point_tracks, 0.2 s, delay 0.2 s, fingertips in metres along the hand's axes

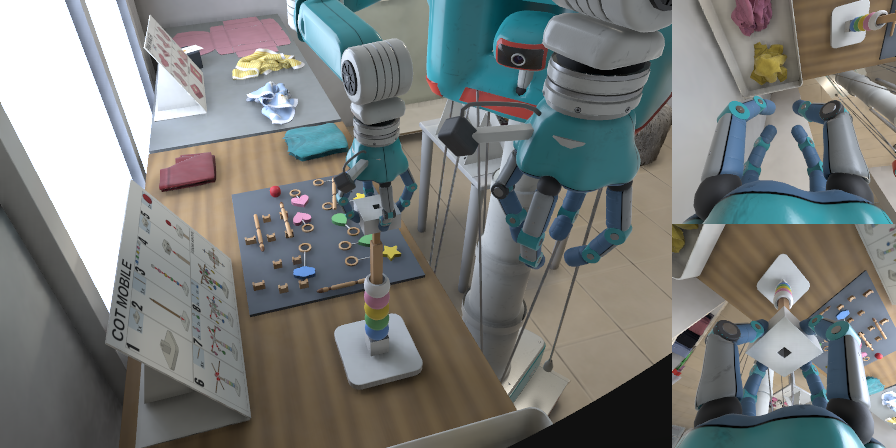R 61 -19 719, 6 77 64, -24 -61 75, 45, tips 0 -30 123, 29 0 122, 0 29 122, -29 0 122. L 180 15 411, 6 78 62, -73 -39 56, 30, tips 0 22 123, 22 0 123, 0 -22 123, -22 0 123. Base. Camera 771, -6 -78 -62
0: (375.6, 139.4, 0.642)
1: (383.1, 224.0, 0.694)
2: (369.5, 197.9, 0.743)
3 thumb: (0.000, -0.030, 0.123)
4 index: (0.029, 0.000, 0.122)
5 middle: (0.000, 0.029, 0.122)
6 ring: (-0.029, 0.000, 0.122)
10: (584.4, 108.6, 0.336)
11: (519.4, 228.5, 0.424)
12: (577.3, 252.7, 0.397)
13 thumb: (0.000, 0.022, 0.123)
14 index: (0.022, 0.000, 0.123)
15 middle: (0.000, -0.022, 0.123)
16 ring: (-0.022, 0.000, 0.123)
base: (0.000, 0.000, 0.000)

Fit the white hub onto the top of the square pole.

0: (375.2, 153.2, 0.654)
1: (380.8, 232.3, 0.711)
2: (370.4, 211.9, 0.750)
3 thumb: (0.000, -0.019, 0.119)
4 index: (0.014, 0.000, 0.117)
5 middle: (0.000, 0.013, 0.117)
6 ring: (-0.015, -0.003, 0.117)
10: (584.6, 108.1, 0.336)
11: (519.5, 228.1, 0.425)
12: (577.5, 252.3, 0.397)
